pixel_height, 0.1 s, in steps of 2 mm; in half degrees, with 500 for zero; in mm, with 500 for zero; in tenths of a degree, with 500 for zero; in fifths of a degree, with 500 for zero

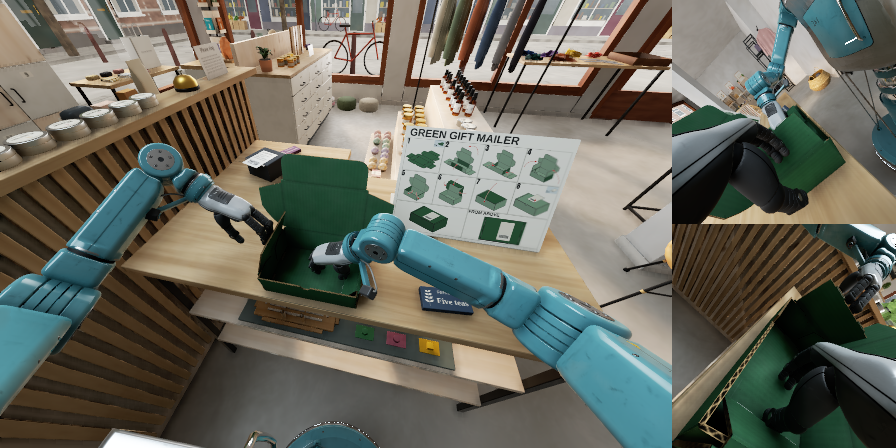R -13 488 317, 4 98 17, -94 -2 34, 43, tips 15 20 124, 21 80 126, 4 74 125. L -196 395 349, 20 98 -3, -96 21 17, 52, tips 15 -13 125, 21 -80 125, 4 -80 125. Base. Head 8 45. Camera 1327, 0 70 71, 100 0 0

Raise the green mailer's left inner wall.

R332275412498500495481t501511498i500491499m500497499 L252237465500500500501t500500500i500501500m499498500 B500500500
